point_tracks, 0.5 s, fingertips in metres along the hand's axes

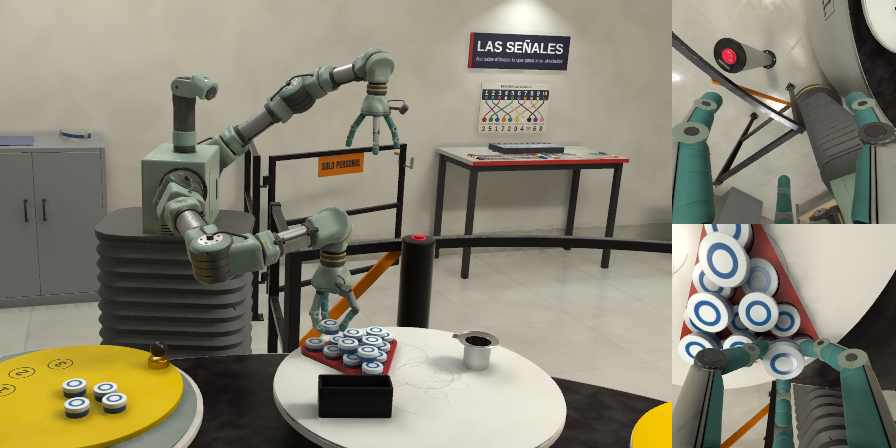R -13 234 1731, -4 97 25, -98 -9 20, 40, tips 0 -28 146, 24 14 145, -25 14 146. L 111 -230 2186, -4 96 26, 2 26 -97, 142, tips 0 82 147, 71 -41 147, -71 -41 147. Base. Camera 837, 4 -97 -26
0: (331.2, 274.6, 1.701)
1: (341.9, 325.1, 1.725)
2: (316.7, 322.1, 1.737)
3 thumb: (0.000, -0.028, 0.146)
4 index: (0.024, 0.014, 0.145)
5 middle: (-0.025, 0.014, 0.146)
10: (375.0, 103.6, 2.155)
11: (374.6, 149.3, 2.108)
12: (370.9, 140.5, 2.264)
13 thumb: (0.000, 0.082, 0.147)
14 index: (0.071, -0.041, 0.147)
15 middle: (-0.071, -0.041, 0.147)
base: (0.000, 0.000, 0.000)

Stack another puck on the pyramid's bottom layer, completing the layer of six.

0: (330.7, 286.5, 1.708)
1: (337.9, 336.1, 1.735)
2: (319.1, 333.6, 1.744)
3 thumb: (0.000, -0.024, 0.144)
4 index: (0.019, 0.010, 0.144)
5 middle: (-0.018, 0.011, 0.144)
10: (375.1, 103.7, 2.155)
11: (374.7, 149.3, 2.108)
12: (371.0, 140.6, 2.264)
